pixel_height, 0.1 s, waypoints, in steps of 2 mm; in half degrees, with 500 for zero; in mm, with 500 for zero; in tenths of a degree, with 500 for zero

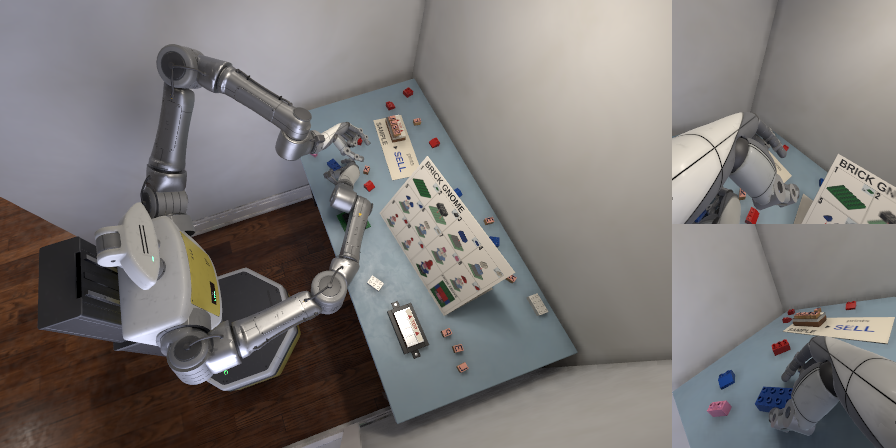R -53 1161 761, -49 60 63, 79 0 62, 27, tips 14 21 134, 17 81 135, 7 47 80, -11 43 71. L 38 892 642, 77 58 -25, -31 1 -95, 27, tips 14 -21 134, 16 -80 135, 7 -47 80, -11 -43 71. Base. Camera 1959, -5 91 41, 100 5 0

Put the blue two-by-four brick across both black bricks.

R335164396500500500496t501503500i500497500m500501500r500501501 L362149533500498500501t500500500i500500500m500500500r500500500 B500500500
